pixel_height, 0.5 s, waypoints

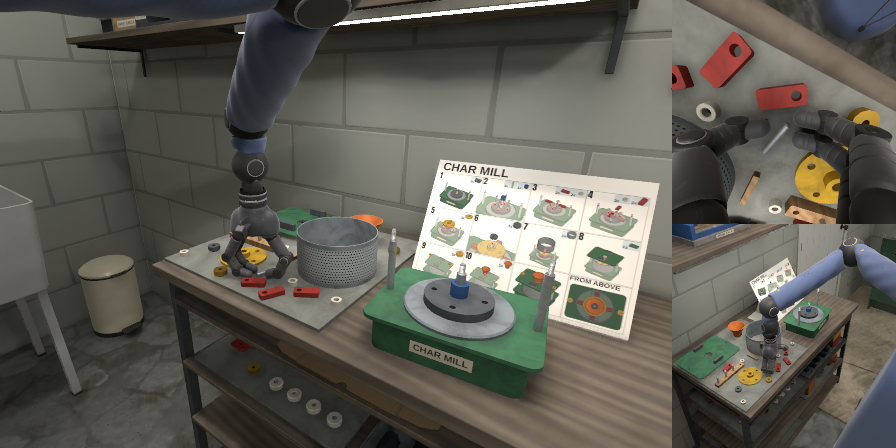R -176 422 779, 0 100 1, -97 0 24, 26, tips 0 -28 159, 15 20 160, -15 21 160. Base. Camera 433, 0 35 94, 100 -1 0

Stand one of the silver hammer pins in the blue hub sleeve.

R259271020500508500494t500505500i500500500m500500500
